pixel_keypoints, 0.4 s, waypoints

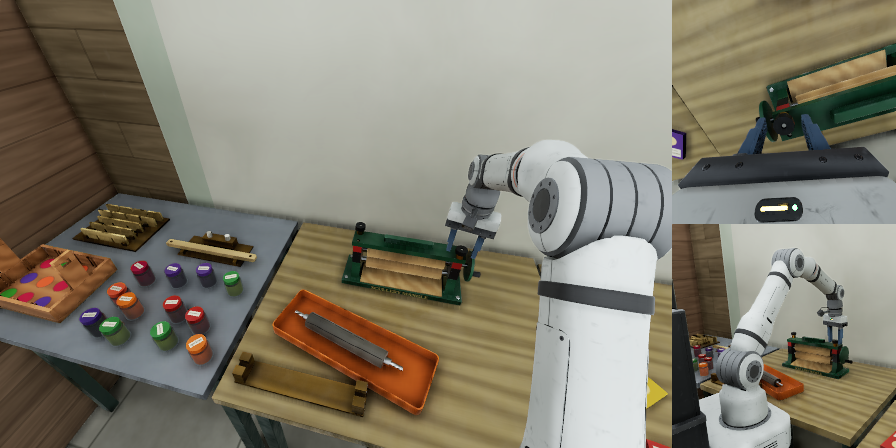R 324 65 791, 0 78 62, -89 -28 35, 50. Camera 728, 0 -77 -63

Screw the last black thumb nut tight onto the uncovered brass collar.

R641468465642534468613521469
